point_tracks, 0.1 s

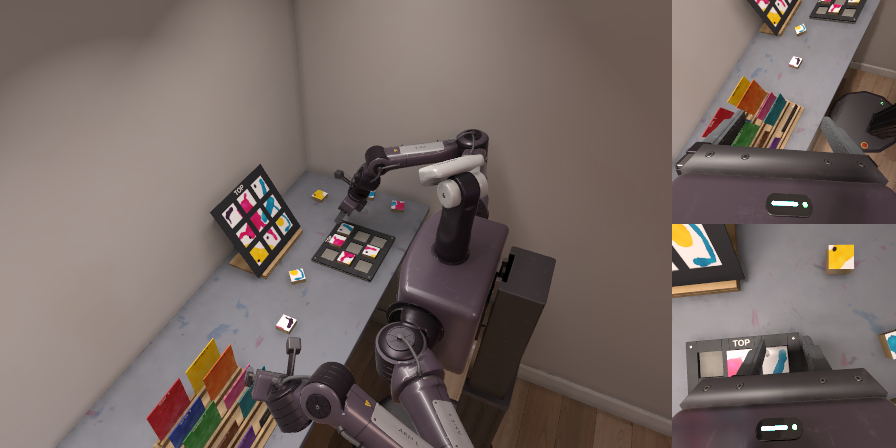R 21 -33 1666, -38 52 77, 46 -62 64, 53. L -117 315 976, -21 10 97, 95 23 19, 110. Base. Camera 1180, -3 -73 -68
0: (355.1, 194.1, 1.574)
1: (336.3, 219.9, 1.642)
2: (345.6, 207.3, 1.689)
10: (284.6, 391.2, 0.859)
11: (308.7, 382.5, 0.988)
12: (246.7, 371.4, 0.964)
base: (0.000, 0.000, 0.000)

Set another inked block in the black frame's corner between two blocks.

0: (347.1, 184.2, 1.605)
1: (328.4, 210.8, 1.671)
2: (339.8, 197.1, 1.724)
10: (284.1, 390.9, 0.860)
11: (308.3, 382.2, 0.988)
12: (246.4, 371.1, 0.964)
